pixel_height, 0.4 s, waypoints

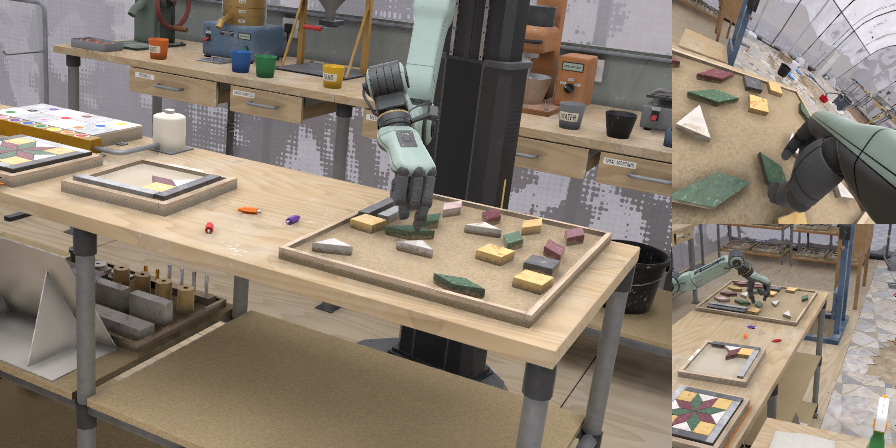R 178 480 1580, 1 100 -2, 32 -2 -95, 25, tips 19 25 148, 19 87 151, 8 52 89, -13 48 80. Base. Camera 535, 2 31 95, 100 -8 0

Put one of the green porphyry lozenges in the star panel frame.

R409224036500500500499t500500501i500499500m500501500r500500500 B500500500
